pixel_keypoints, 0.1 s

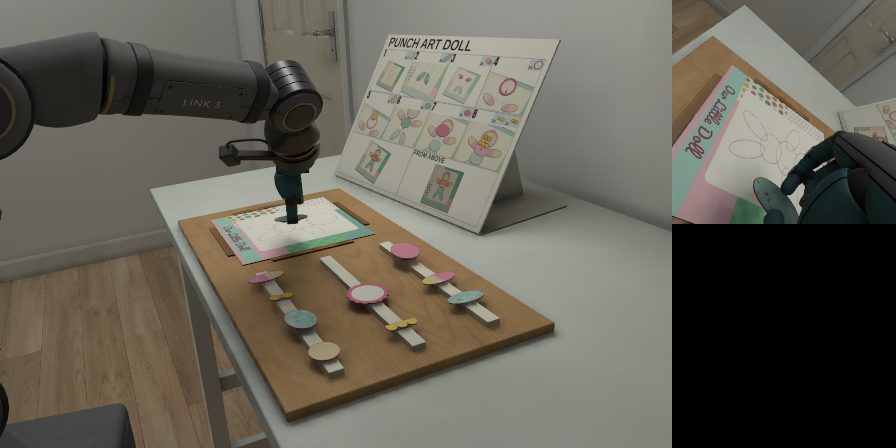R -60 -5 835, 7 93 36, -6 -35 93, 8, tips 15 25 91, 15 53 92, 5 37 56. Camera 1129, -7 -93 -36

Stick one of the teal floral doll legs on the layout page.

R427363557436485560438478551t500503499i501497499m500500501
